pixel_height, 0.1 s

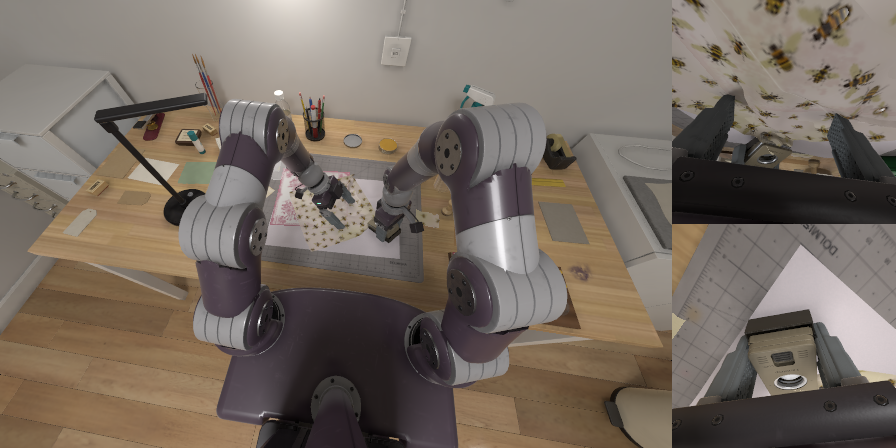R 160 650 349, 6 100 -7, -75 0 -66, 56. L 29 662 423, 57 80 -21, 35 0 94, 94. Base. Camera 684, 0 87 50, 100 0 0

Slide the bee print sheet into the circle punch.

R387229035500500500490 L344212019501500500500 B500500500
